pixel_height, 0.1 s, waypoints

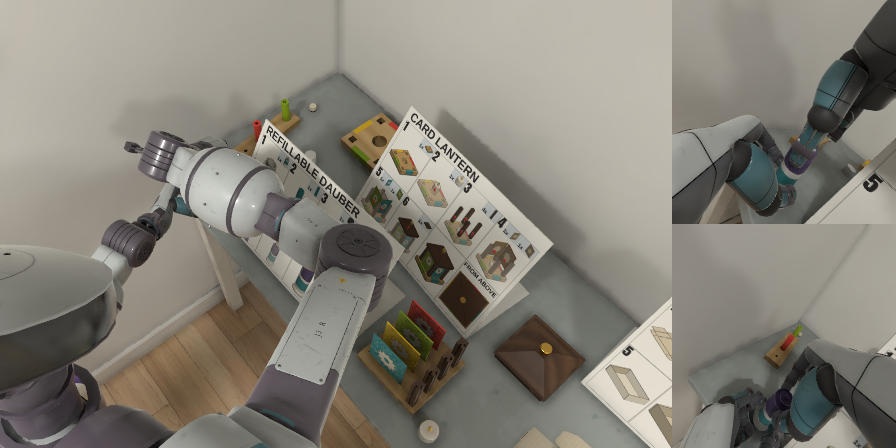R -288 1089 809, -2 100 1, 53 0 85, 17, tips 20 31 153, 23 83 154, 9 55 79. L -297 1157 804, 80 50 32, 37 0 -93, 15, tips 22 -34 153, 23 -83 154, 9 -56 79. Base. Camera 1191, 0 85 53, 100 0 0

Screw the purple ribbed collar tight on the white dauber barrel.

R211178102500571498485t503511498i501492498m500501500 L213197033500500499485t500477493i504527491m500501501 B501501500
